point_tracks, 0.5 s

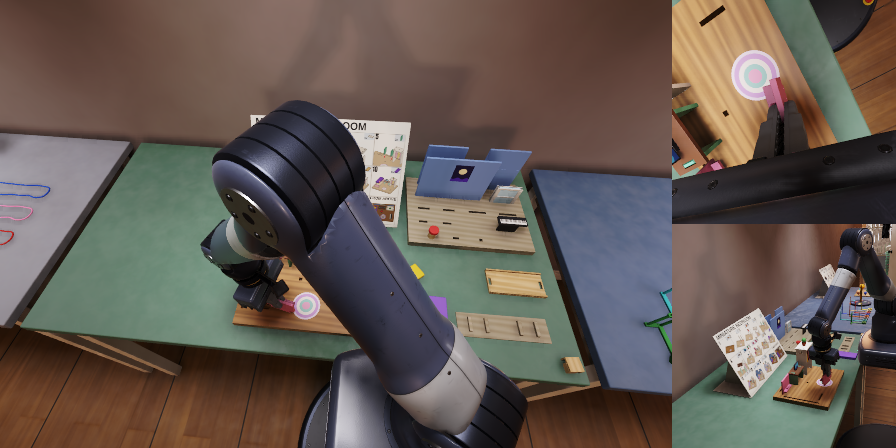R -132 173 715, 25 62 75, -31 78 -54, 5. Base. Head 5 55. Camera 787, 0 -57 -82
0: (253.3, 273.2, 0.626)
1: (279.0, 294.8, 0.722)
2: (274.5, 304.8, 0.709)
base: (0.000, 0.000, 0.000)
head: (0.095, 0.964)

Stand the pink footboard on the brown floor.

0: (225.5, 274.9, 0.647)
1: (253.3, 293.8, 0.746)
2: (251.2, 301.9, 0.734)
base: (0.000, 0.000, 0.001)
